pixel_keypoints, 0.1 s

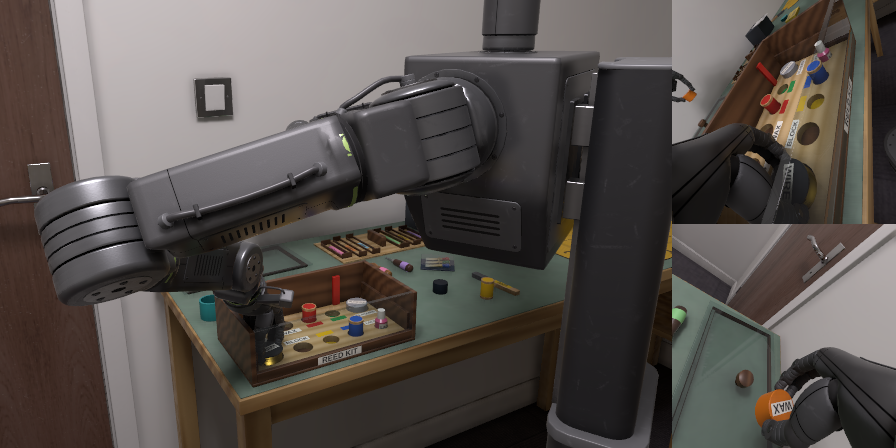R -172 -16 1313, 1 90 44, -100 0 2, 30, tips 13 20 105, 20 61 105, 5 62 105, -9 36 47, -18 35 43. L -108 199 925, -1 96 27, -24 26 -94, 42, tips 12 -13 104, 20 -67 105, 6 -67 105, -9 -36 47, -18 -35 42. Base. Camera 500, 0 -95 -31

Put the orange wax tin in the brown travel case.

R420413500431488500415488500t501510498i499496499m500494499r500499500l500500500 L429580500426696508436676493t501488498i499505500m500507498r500500500l500500500 B500500500
